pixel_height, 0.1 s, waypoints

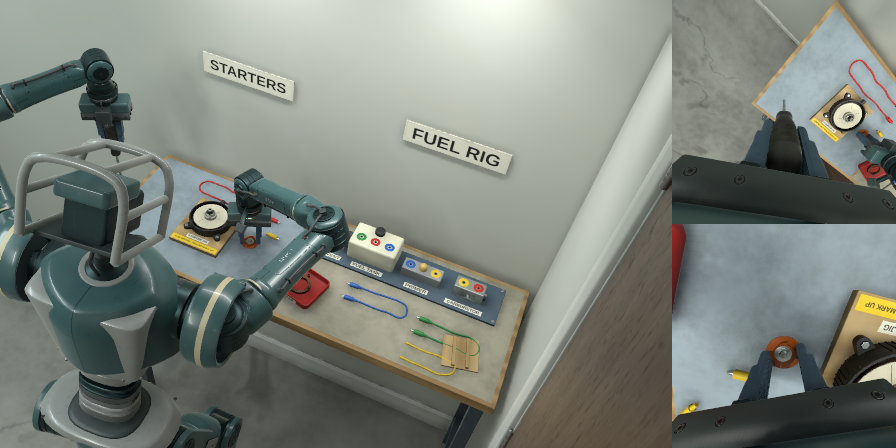R -115 1369 1194, 0 100 0, -100 0 -5, 32. L -456 1108 1268, 1 100 -1, 100 -1 8, 29. Base. Camera 1387, 6 73 68, 100 -9 0

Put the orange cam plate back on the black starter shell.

R249236026500500500494 L112137280500500500471 B500500500
